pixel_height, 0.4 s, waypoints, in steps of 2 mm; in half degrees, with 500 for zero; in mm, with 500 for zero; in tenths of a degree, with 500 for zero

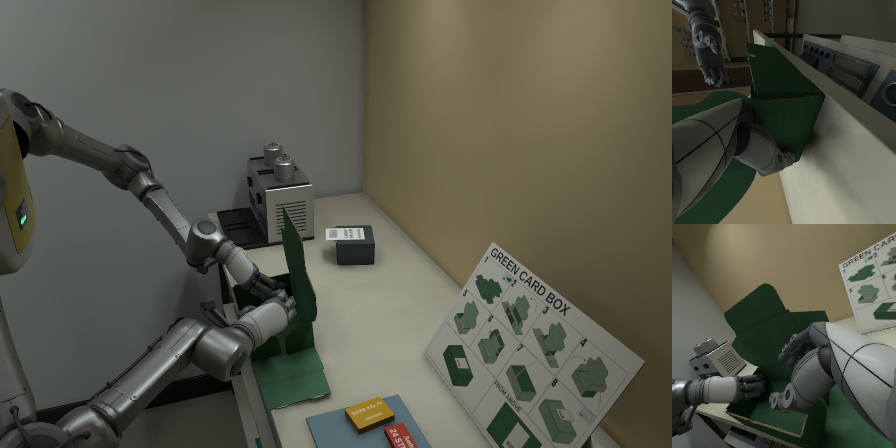R -165 686 1025, -26 39 89, 92 -19 35, 52, tips 13 17 134, 25 85 135, 6 85 135, -11 85 131. L -163 790 1244, 76 59 27, -33 -1 94, 12, tips 17 -41 134, 25 -69 135, 7 -67 135, -12 -66 132. Base. Camera 1651, 0 43 90, 100 1 0

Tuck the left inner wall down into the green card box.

R260302483474482487501t500500500i500500500m500500500r500500501 L275289430500500500488t500498499i500499500m500501499r501501500 B500500500
